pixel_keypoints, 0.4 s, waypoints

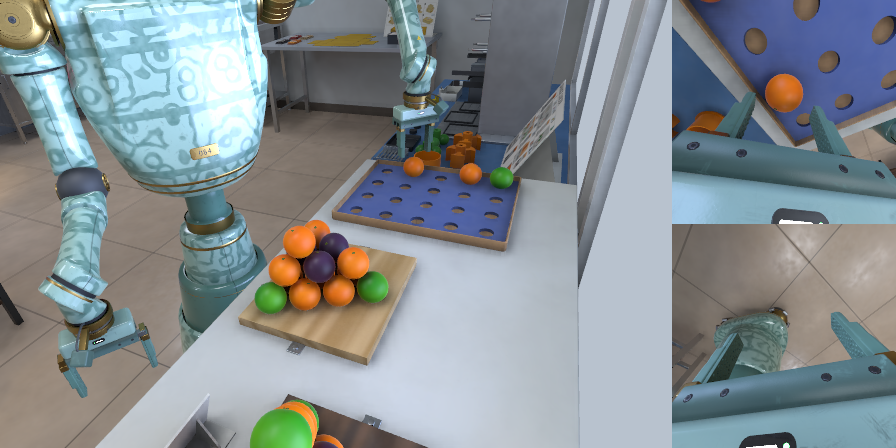R -396 273 779, 6 85 53, -87 31 -39, 110. L 210 -199 1143, 6 84 54, -93 24 -27, 68. Base. Camera 1385, -6 -85 -53

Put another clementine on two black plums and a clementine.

R260651500 L578351524 B500500500
